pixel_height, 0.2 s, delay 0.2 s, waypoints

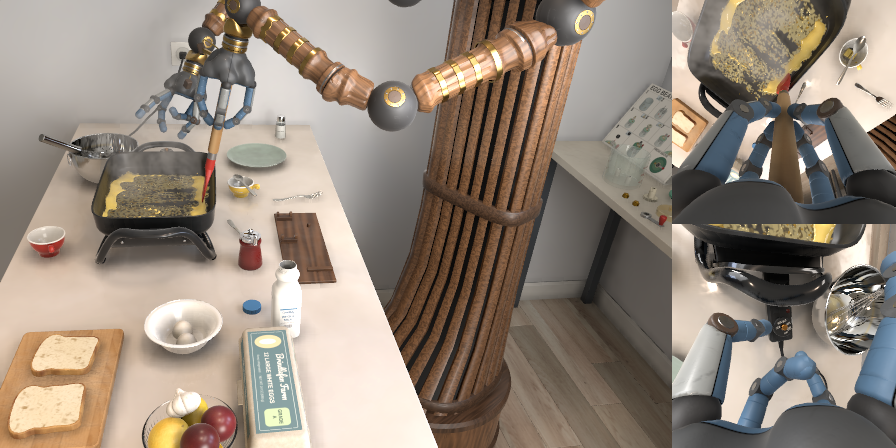R -447 705 1768, -27 88 -38, -81 0 58, 55, tips 0 -37 179, 141 0 160, 0 38 178, 26 0 113. L -248 540 1441, -20 98 -3, -9 1 100, 20, tips 0 20 178, 21 1 179, 1 -19 178, -19 0 178. Base. Camera 844, 4 49 87, 100 -8 0

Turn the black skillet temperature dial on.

R172129139500498500499t500499500i499500500m500500499r500500500 L218119303500501501485t498482489i471499481m500527482r527500483 B500500500
